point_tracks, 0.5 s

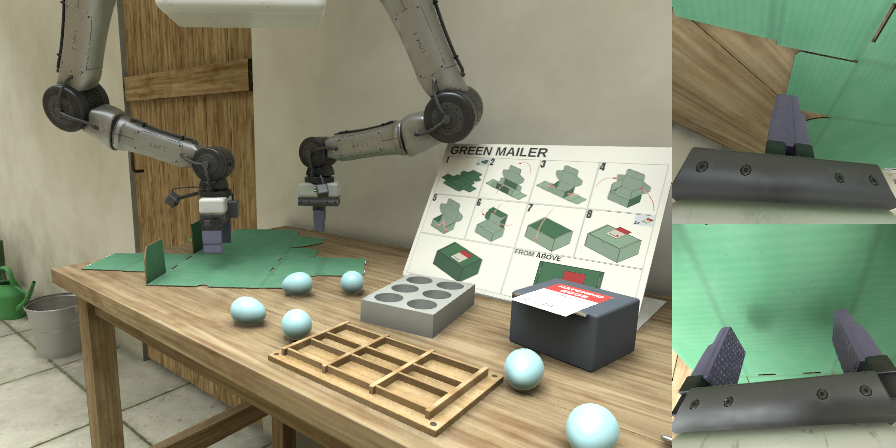R -260 41 1109, 0 98 19, -3 -19 98, 90. L -39 3 1204, 0 98 18, -100 -2 9, 0. Base. Camera 291, 0 -98 -18
0: (214.3, 187.2, 1.086)
1: (211.7, 247.4, 1.054)
2: (221.7, 236.2, 1.163)
10: (318.4, 174.0, 1.182)
11: (314.5, 224.2, 1.205)
12: (322.8, 224.4, 1.203)
base: (0.000, 0.000, 0.000)

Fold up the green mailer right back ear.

0: (219.6, 204.1, 1.088)
1: (213.9, 264.6, 1.055)
2: (229.4, 252.2, 1.163)
10: (322.4, 188.7, 1.186)
11: (318.4, 238.5, 1.209)
12: (326.8, 238.6, 1.207)
